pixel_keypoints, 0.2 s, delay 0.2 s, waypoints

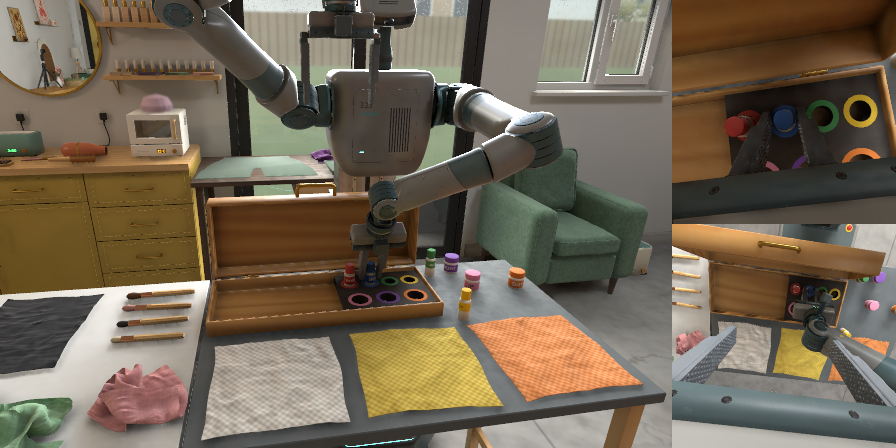R 8 -268 951, -1 93 36, 99 -5 15, 128. L 90 129 1179, -8 70 71, 99 -5 16, 34. Base. Camera 600, 1 -93 -36

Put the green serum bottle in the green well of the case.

R503221500468312500536311500 L550493483554539485533541486 B500500500
